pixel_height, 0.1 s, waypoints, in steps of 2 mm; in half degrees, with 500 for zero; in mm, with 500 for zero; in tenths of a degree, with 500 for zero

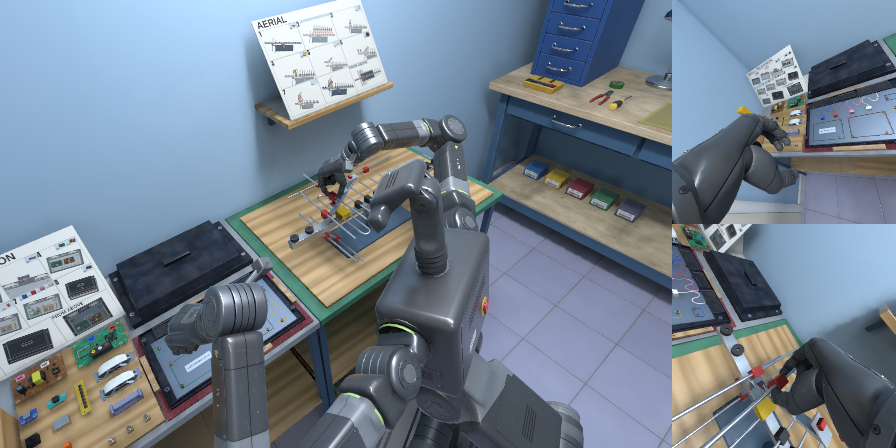R -53 700 941, -2 100 2, -93 -2 37, 12, tips 15 27 124, 15 64 125, 7 45 62, -11 43 55, -22 42 51. L -274 616 389, -9 100 4, 92 10 -39, 35, tips 15 -22 124, 23 -72 125, 6 -72 125, -10 -40 66, -21 -39 60. Base. Camera 1739, -4 66 75, 100 6 0

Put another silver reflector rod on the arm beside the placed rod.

R332193519502500502488t501514496i502487496m500500500r501500500l500500500 L206342562500500500499t501500500i500500500m500501500r499500500l499500499 B500500500
